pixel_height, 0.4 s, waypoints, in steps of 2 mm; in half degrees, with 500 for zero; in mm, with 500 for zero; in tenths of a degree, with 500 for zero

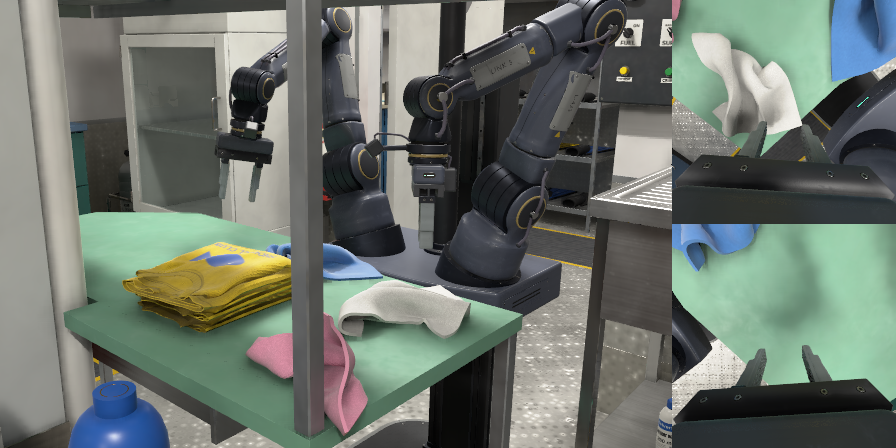R -204 305 1397, -17 98 -5, -94 -18 -28, 51. L 144 307 1076, -1 100 -9, 8 9 99, 48. Base. Camera 1267, 0 26 97, 100 0 0

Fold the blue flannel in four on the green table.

R236193481 L381244462515477499495 B500500500
